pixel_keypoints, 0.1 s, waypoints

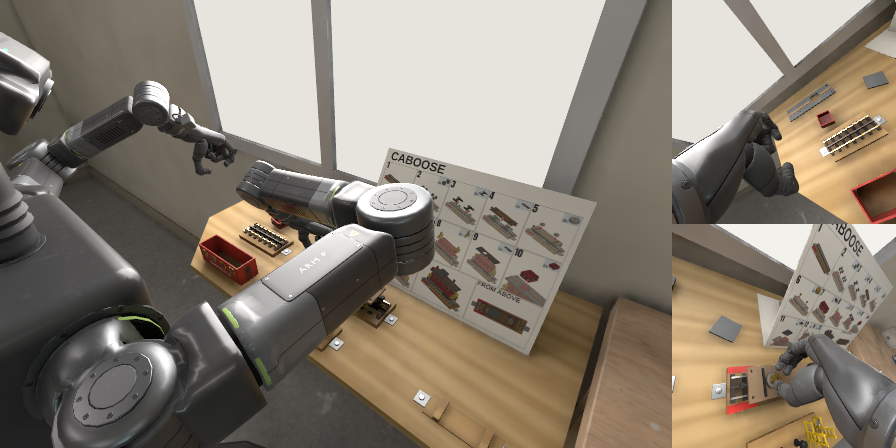R -36 64 790, 3 83 56, 97 -17 20, 14, tips 15 34 124, 24 62 125, 7 63 125, -10 41 61, -21 39 56. L -306 -137 906, 4 83 56, -65 45 -62, 23, tips 17 -20 106, 17 -74 107, 6 -44 74, -10 -40 66, -21 -39 59. Base. Camera 586, -3 -82 -56

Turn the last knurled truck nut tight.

R480467493473539491493532495t501492501i500505500m500504501r500500502l500500501 L371353500374426498390416503t500501500i500500500m500500500r500500499l500500500 B500500500
